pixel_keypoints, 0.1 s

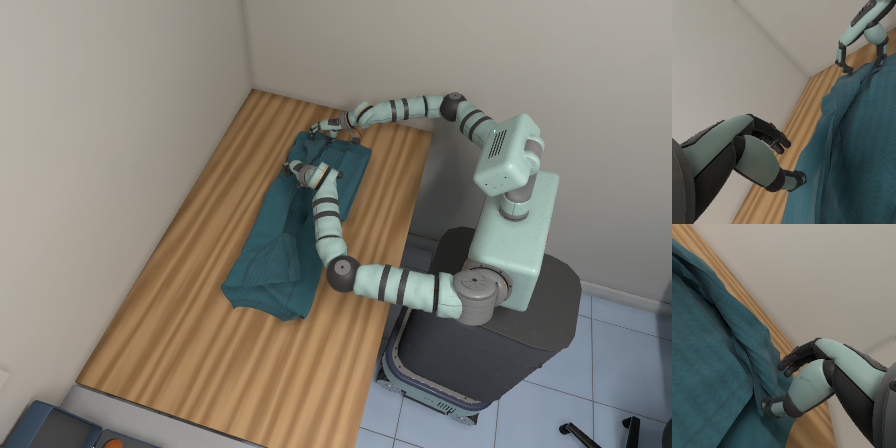R -54 -298 1638, -35 47 81, -92 -33 -20, 40, tips 13 13 104, 18 65 105, 4 65 105. L -129 -141 1446, -25 37 89, 61 78 -15, 36, tips 13 -15 105, 18 -63 105, 3 -64 105. Base. Camera 2061, 5 -55 -83

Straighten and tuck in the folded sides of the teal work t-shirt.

R495340501493379502475368500t499499500i499500500m500500500 L467401506466438506456422505t500499500i500499500m500501500 B500500500
